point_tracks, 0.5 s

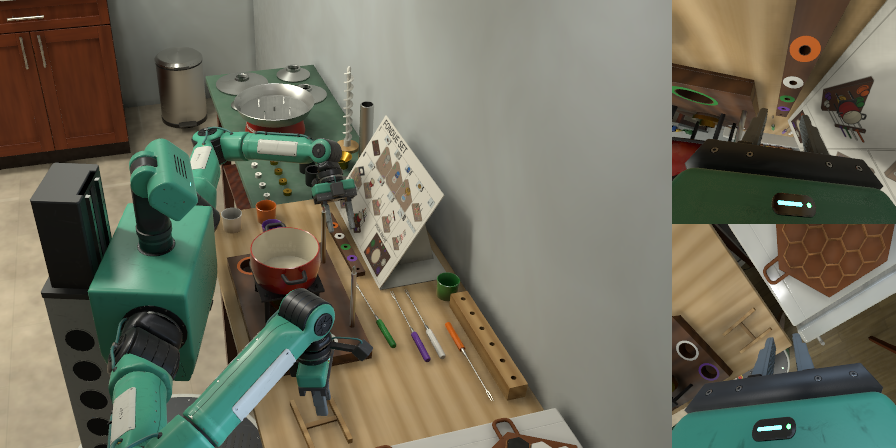R -23 319 1426, 12 82 57, -12 58 -81, 26. L 15 6 2132, 20 97 -13, 95 -16 27, 48. Base. Camera 1309, 2 -81 -58
0: (313.0, 352.3, 1.358)
1: (323.8, 391.0, 1.444)
2: (320.4, 410.4, 1.407)
10: (331.3, 182.4, 2.148)
11: (352.4, 223.3, 2.141)
12: (328.4, 227.4, 2.123)
base: (0.000, 0.000, 0.000)

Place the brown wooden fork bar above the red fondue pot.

0: (312.9, 352.1, 1.358)
1: (323.8, 390.9, 1.445)
2: (320.4, 410.3, 1.407)
10: (331.4, 188.9, 2.161)
11: (351.9, 229.6, 2.154)
12: (329.2, 233.7, 2.136)
